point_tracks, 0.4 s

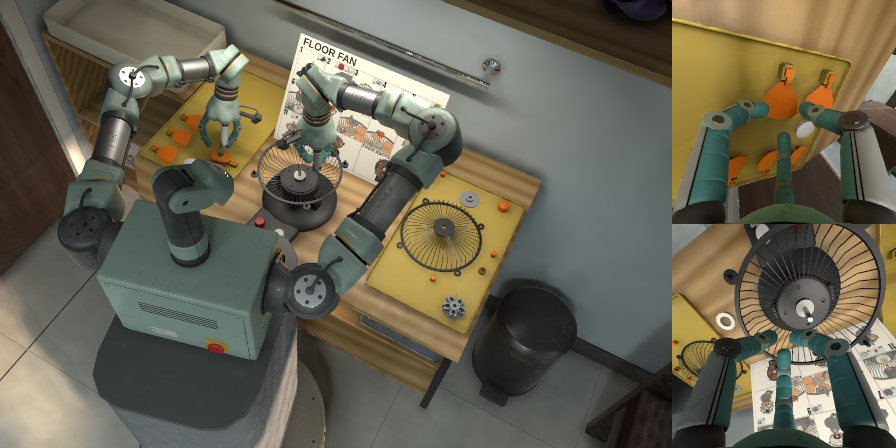R -49 -150 1516, -5 55 83, -9 -83 54, 17, tips 0 -17 147, 14 8 147, -14 8 147. L -311 -210 1711, -22 77 60, 26 64 -72, 40, tips 0 28 147, 25 -14 146, -24 -14 146. Base. Camera 2167, 5 -54 -84
0: (315.4, 125.5, 1.415)
1: (314.7, 165.8, 1.506)
2: (313.6, 153.7, 1.526)
3: (0.000, -0.017, 0.147)
4: (0.014, 0.008, 0.147)
5: (-0.014, 0.008, 0.147)
10: (223.5, 104.9, 1.639)
11: (219.9, 150.7, 1.689)
12: (217.0, 138.3, 1.733)
13: (0.000, 0.028, 0.147)
14: (0.025, -0.014, 0.146)
15: (-0.024, -0.014, 0.146)
base: (0.000, 0.000, 0.000)

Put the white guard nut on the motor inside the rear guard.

0: (354.9, 158.7, 1.405)
1: (351.1, 204.7, 1.483)
2: (350.4, 177.6, 1.526)
3: (0.000, -0.038, 0.147)
4: (0.032, 0.019, 0.147)
5: (-0.033, 0.018, 0.147)
10: (224.0, 105.0, 1.639)
11: (220.3, 150.9, 1.689)
12: (217.4, 138.4, 1.732)
